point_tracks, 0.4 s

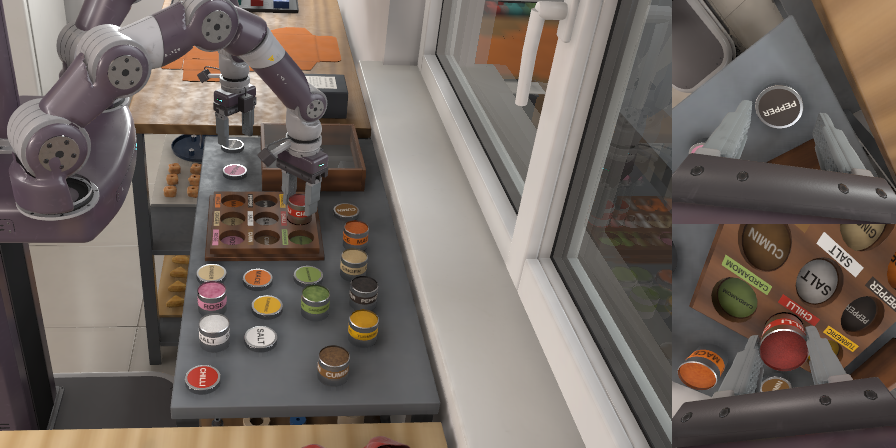R -73 -43 1567, -7 83 55, -76 -40 51, 48. L -242 -214 1857, -6 83 55, 64 -39 66, 70. Base. Camera 893, 6 -83 -55
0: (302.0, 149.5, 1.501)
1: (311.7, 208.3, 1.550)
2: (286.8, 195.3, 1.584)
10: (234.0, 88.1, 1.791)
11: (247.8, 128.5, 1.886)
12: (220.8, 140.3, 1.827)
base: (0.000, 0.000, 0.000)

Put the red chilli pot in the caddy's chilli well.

0: (301.5, 156.3, 1.509)
1: (309.5, 213.5, 1.560)
2: (288.3, 202.4, 1.590)
10: (233.8, 88.0, 1.790)
11: (247.6, 128.5, 1.886)
12: (220.7, 140.3, 1.826)
